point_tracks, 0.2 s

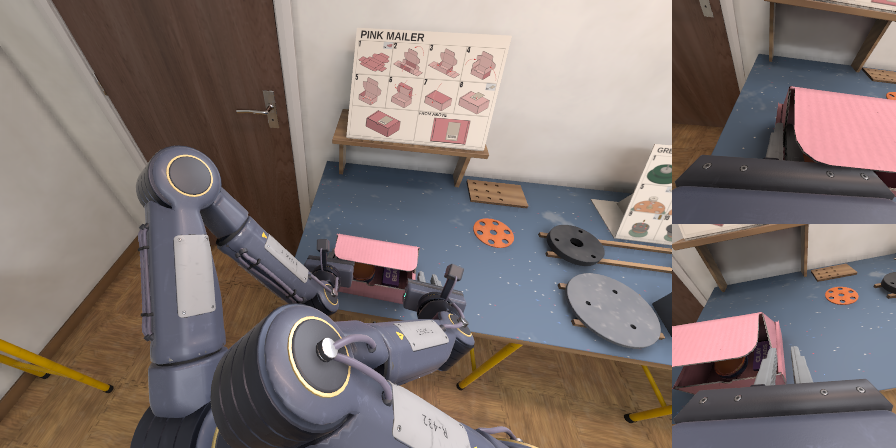R 212 127 667, 19 -26 95, 97 22 -13, 20. L 2 79 761, 18 -33 93, 98 12 -15, 2. Base. Head 10 48. Camera 741, 0 -67 -74
0: (433.5, 305.1, 0.554)
1: (417.8, 275.7, 0.670)
2: (434.9, 279.9, 0.665)
10: (326.0, 275.1, 0.649)
11: (339.8, 253.2, 0.759)
12: (331.5, 252.1, 0.762)
base: (0.000, 0.000, 0.000)
head: (0.174, 0.838)

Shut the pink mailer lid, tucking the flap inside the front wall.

0: (446.8, 293.8, 0.533)
1: (425.3, 271.2, 0.652)
2: (441.6, 275.0, 0.649)
10: (326.0, 274.5, 0.651)
11: (339.9, 253.6, 0.761)
12: (331.2, 252.4, 0.765)
